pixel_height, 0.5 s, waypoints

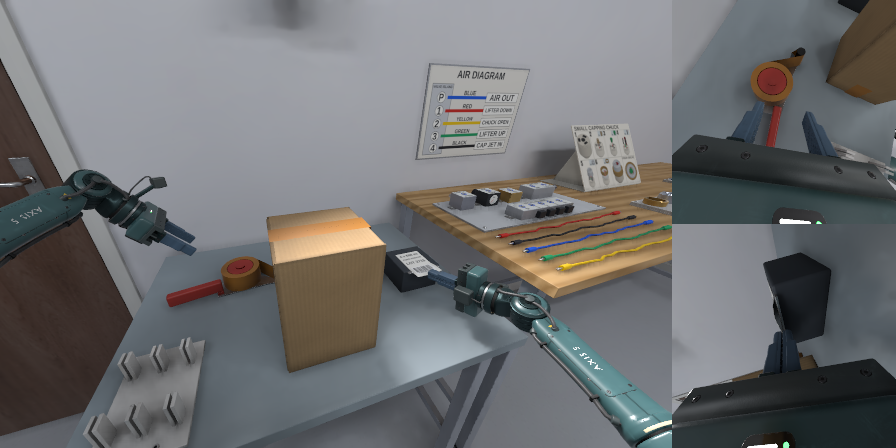R 261 406 518, -61 17 78, 9 99 -14, 0. L -362 306 512, 55 77 32, 50 1 -87, 55. Base. Head 11 26. Camera 486, 0 44 90, 100 0 0

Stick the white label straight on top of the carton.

R438257140500500498499 L212228230501500499445 B500500500 E500501
